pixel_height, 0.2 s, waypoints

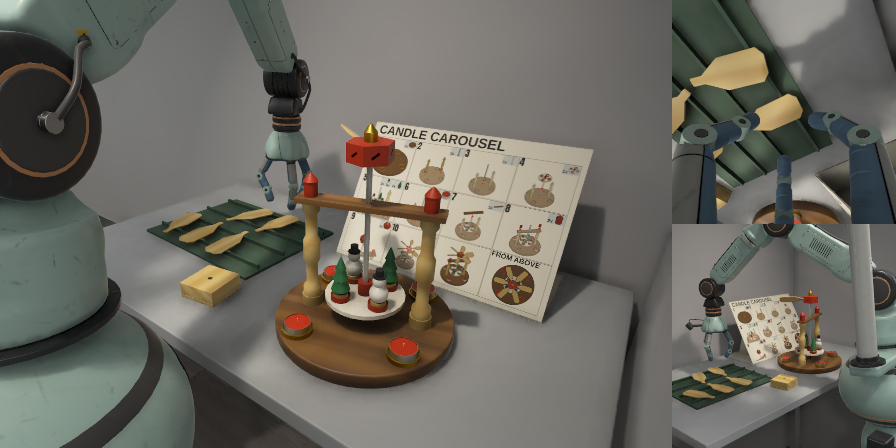R -106 323 883, -3 100 -1, 98 3 -21, 62, tips 0 -39 147, 34 20 147, -34 20 147. Base. Camera 399, 0 40 92, 100 -1 0

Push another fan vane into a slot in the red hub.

R286205054501504496501t500500500i500500500m500500500 B500500500
